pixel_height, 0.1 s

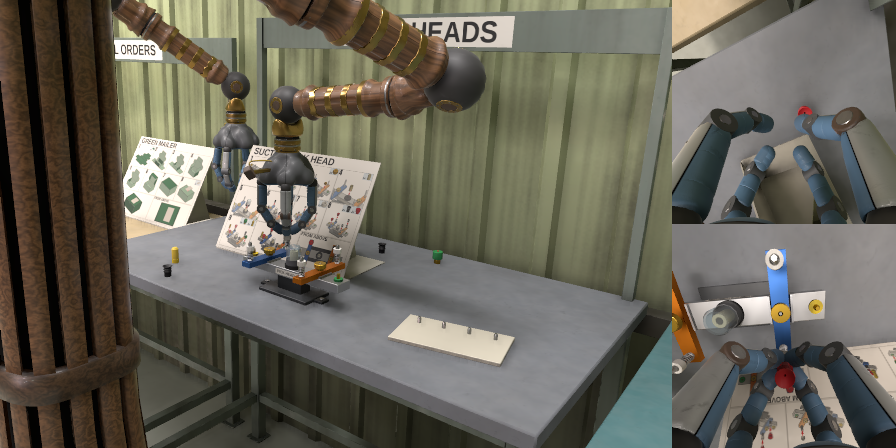R -104 385 1364, 0 100 0, -2 0 100, 8, tips 0 -12 175, 14 1 175, 1 15 175, -13 0 175. L -284 369 1780, 0 100 0, 30 0 95, 42, tips 0 31 179, 31 0 178, 0 -30 179, -30 0 179. Base. Camera 507, 1 26 96, 100 -3 0

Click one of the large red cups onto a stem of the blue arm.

R286225129500500500493t500507496i489500493m496485491r512503492 L236183138500500500500t500500500i500499500m500500500r500500500 B500500500
